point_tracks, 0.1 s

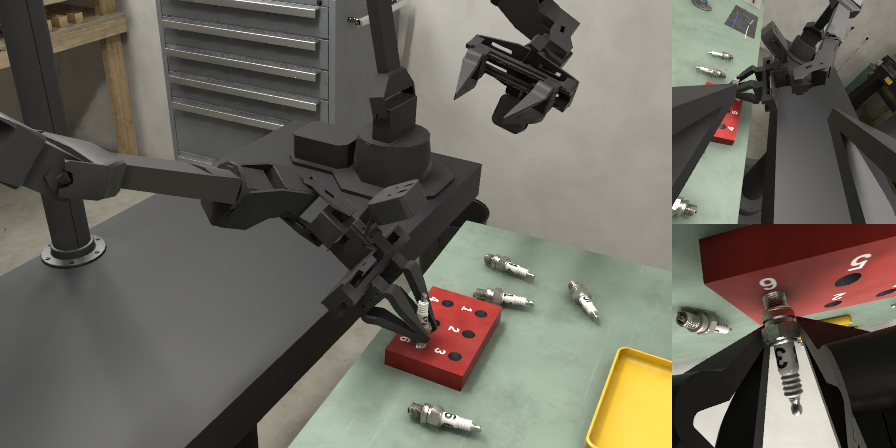R 98 113 746, 70 71 -2, 45 -42 79, 20. L 179 -144 832, -63 58 -52, -78 -50 38, 66. Camera 514, 0 -87 -49
0: (347.9, 247.5, 0.748)
1: (418.2, 335.8, 0.731)
2: (430.7, 316.2, 0.762)
10: (528.8, 60.5, 0.895)
11: (452.2, 90.1, 0.848)
12: (512.7, 120.7, 0.816)

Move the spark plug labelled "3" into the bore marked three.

0: (348.6, 234.5, 0.740)
1: (420.5, 322.2, 0.724)
2: (431.8, 305.2, 0.752)
10: (528.6, 60.7, 0.895)
11: (452.1, 90.1, 0.849)
12: (512.6, 120.8, 0.816)
